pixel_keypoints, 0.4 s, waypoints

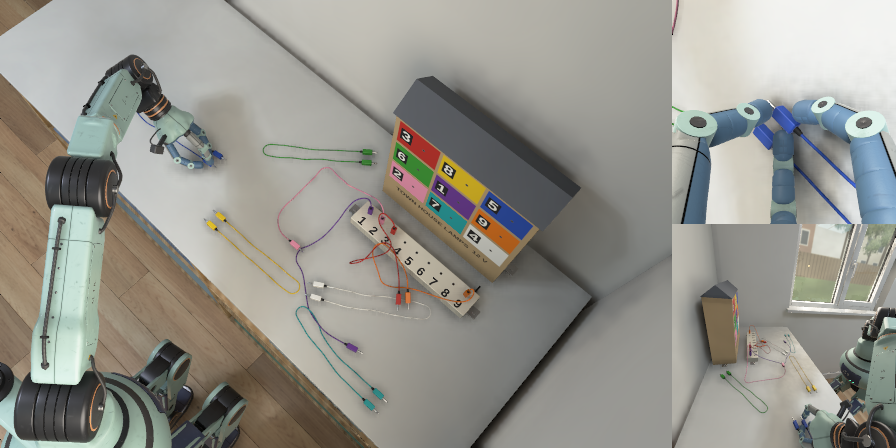R -313 -155 1430, 52 64 57, -62 -18 76, 20, tips 0 -19 146, 15 8 145, -15 8 145. Base. Camera 1284, 1 -38 -92

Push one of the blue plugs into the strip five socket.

R336349505372405507367402503t500507500i496499501m504498501 B500500500
